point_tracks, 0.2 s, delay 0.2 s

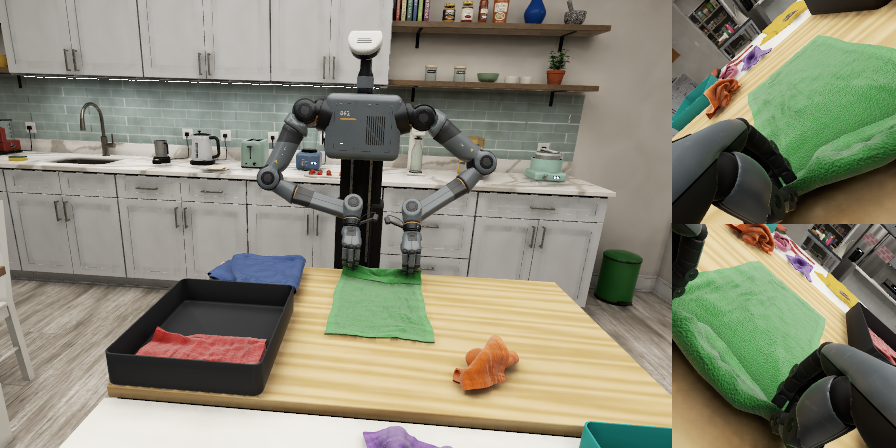R 64 146 1511, -4 96 27, -8 27 -96, 1, tips 18 41 122, 25 59 124, 6 59 124, -13 55 121. L 249 162 1479, -2 97 25, 7 -25 96, 1, tips 18 -41 122, 25 -58 124, 6 -58 124, -13 -55 121. Base. Camera 1388, 3 -96 -28
0: (354.4, 231.5, 1.478)
1: (352.8, 262.2, 1.521)
2: (352.6, 264.4, 1.501)
3: (0.018, 0.041, 0.122)
4: (0.025, 0.059, 0.124)
5: (0.006, 0.059, 0.124)
6: (-0.013, 0.055, 0.121)
10: (407.6, 236.2, 1.449)
11: (405.1, 267.7, 1.490)
12: (405.6, 269.8, 1.469)
13: (0.018, -0.041, 0.122)
14: (0.025, -0.058, 0.124)
15: (0.006, -0.058, 0.124)
16: (-0.013, -0.055, 0.121)
base: (0.000, 0.000, 0.000)

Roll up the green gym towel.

0: (354.5, 231.3, 1.444)
1: (352.8, 260.7, 1.499)
2: (352.6, 263.4, 1.481)
3: (0.019, 0.054, 0.117)
4: (0.024, 0.050, 0.121)
5: (0.006, 0.054, 0.123)
10: (408.7, 235.8, 1.416)
11: (406.0, 266.0, 1.470)
12: (406.5, 268.7, 1.452)
13: (0.019, -0.054, 0.117)
14: (0.024, -0.050, 0.121)
15: (0.006, -0.056, 0.123)
16: (-0.013, -0.054, 0.121)
